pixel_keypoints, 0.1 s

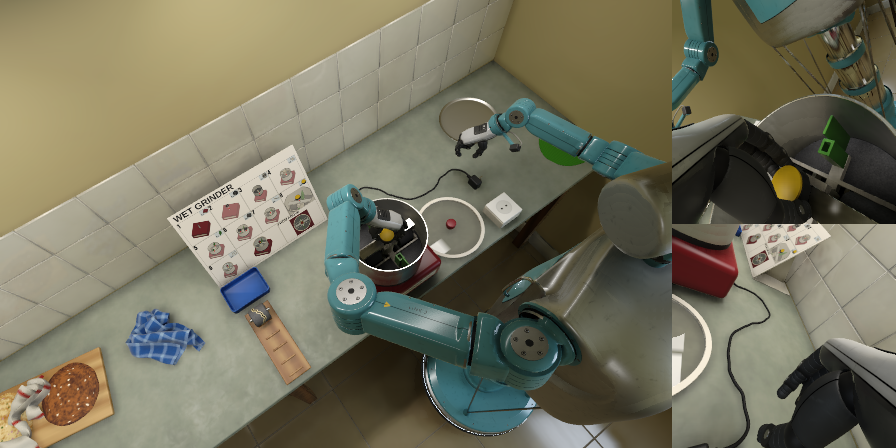R 427 -226 1369, 7 44 89, -98 -13 13, 20, tips 15 23 124, 15 71 126, 6 43 75. L 140 33 1164, 7 44 90, -99 13 1, 34, tips 16 -22 124, 21 -71 125, 4 -71 125. Base. Camera 1289, -7 -44 -89

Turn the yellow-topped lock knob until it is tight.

R638360500638396500622394500t500500500i500500500m500500500 L551487500543513503556520497t501473492i499517495m500507498 B500500500
